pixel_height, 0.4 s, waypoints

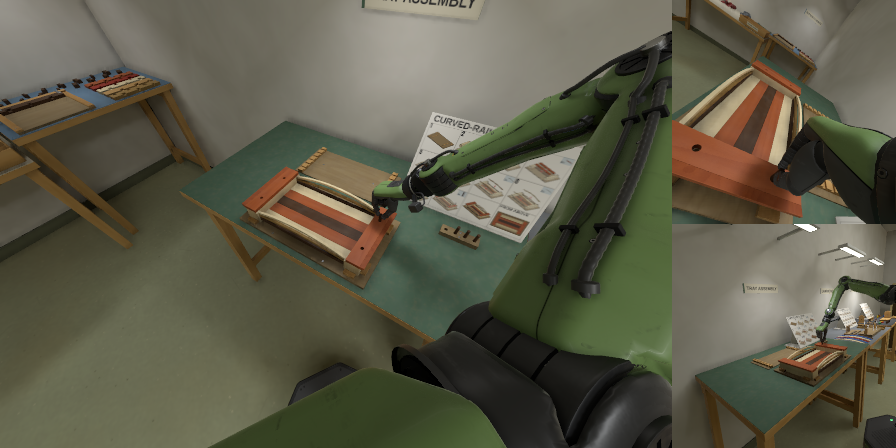R 136 511 445, -1 100 1, -75 -2 67, 0, tips 15 36 124, 16 56 125, 7 44 66, -10 38 58. Base. Head -23 52. Camera 614, 0 78 62, 100 0 0

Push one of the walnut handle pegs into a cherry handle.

R380216091t501514495i502486495m500500500r500501500 B500500500
